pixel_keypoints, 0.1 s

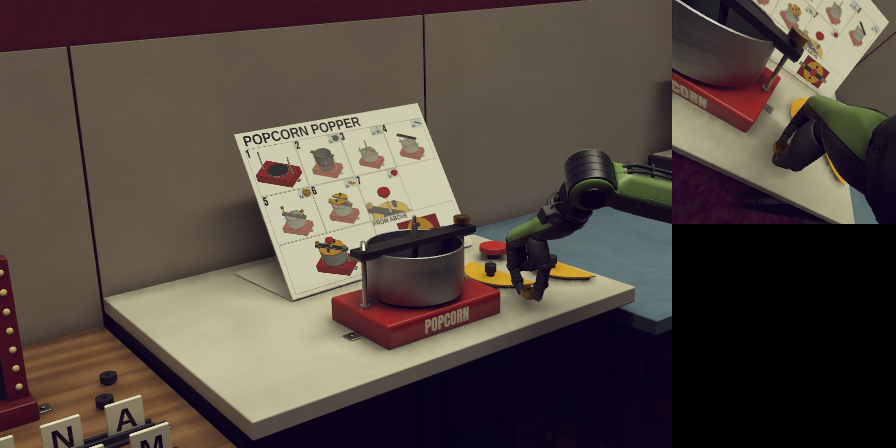R 304 102 1375, 5 95 29, -53 -22 82, 10, tips 15 28 125, 16 62 126, 7 44 66, -10 42 58. Base. Camera 528, -5 -96 -28

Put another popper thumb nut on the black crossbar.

R690467495692580499683573493t501509497i501490497m500500497r500501498 B500500500
